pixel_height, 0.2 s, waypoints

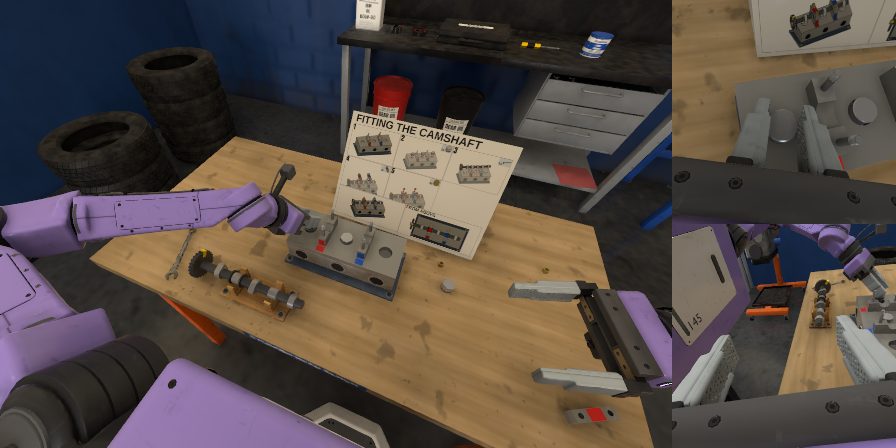R 247 339 115, -98 17 14, 14 -1 99, 94. L -66 493 437, 47 72 51, 74 0 -68, 28. Base. Head 22 50. Camera 618, 0 76 65, 100 0 0

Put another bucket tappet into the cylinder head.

R532328279 L309218121500500500472 B500500500
